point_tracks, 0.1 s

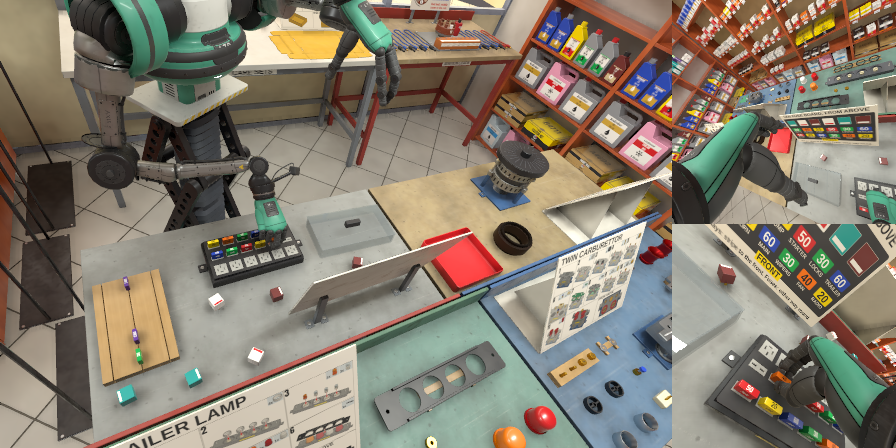R -177 47 1025, -20 68 71, 51 69 -52, 2, tips 14 36 124, 21 54 125, 4 53 125, -10 43 56, -22 42 51. L 40 -257 665, -19 65 74, -86 -48 20, 96, tips 15 12 123, 21 -106 124, 4 -106 125, -13 -107 122, -28 -104 102. Base. Camera 871, 19 -65 -74
0: (277.0, 210.0, 0.940)
1: (271.8, 236.6, 1.031)
2: (275.0, 242.1, 1.019)
3: (0.014, 0.036, 0.124)
4: (0.021, 0.054, 0.125)
5: (0.004, 0.053, 0.125)
6: (-0.010, 0.043, 0.056)
7: (-0.022, 0.042, 0.051)
10: (373.4, 15.7, 0.577)
11: (329.7, 72.8, 0.677)
12: (383.7, 97.6, 0.653)
13: (0.015, 0.012, 0.123)
14: (0.021, -0.106, 0.124)
15: (0.004, -0.106, 0.125)
16: (-0.013, -0.107, 0.122)
17: (-0.028, -0.104, 0.102)
base: (0.000, 0.000, 0.000)

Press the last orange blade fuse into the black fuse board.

0: (276.6, 211.5, 0.943)
1: (271.3, 238.0, 1.033)
2: (274.2, 243.0, 1.023)
3: (0.016, 0.045, 0.121)
4: (0.021, 0.050, 0.123)
5: (0.005, 0.048, 0.123)
6: (-0.011, 0.042, 0.056)
7: (-0.022, 0.042, 0.052)
10: (374.1, 16.5, 0.576)
11: (330.1, 73.5, 0.676)
12: (384.2, 98.4, 0.653)
